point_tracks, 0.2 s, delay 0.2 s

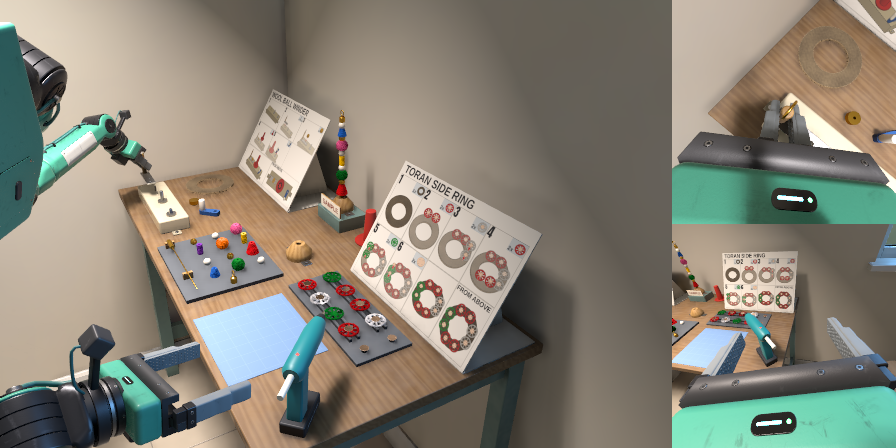R -151 181 688, 74 -13 66, 67 22 -71, 110. L -592 -182 1731, 33 41 85, 87 22 -44, 12. Base. Camera 742, 0 -89 -46
0: (115.3, 403.3, 0.609)
1: (187.4, 349.4, 0.734)
2: (241.7, 393.0, 0.642)
10: (118.5, 143.8, 1.629)
11: (147.6, 165.3, 1.724)
12: (140.2, 163.5, 1.738)
base: (0.000, 0.000, 0.000)

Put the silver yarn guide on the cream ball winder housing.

0: (115.6, 403.2, 0.610)
1: (187.6, 349.3, 0.735)
2: (241.9, 392.9, 0.642)
10: (124.5, 148.0, 1.649)
11: (151.5, 168.7, 1.747)
12: (146.9, 167.5, 1.755)
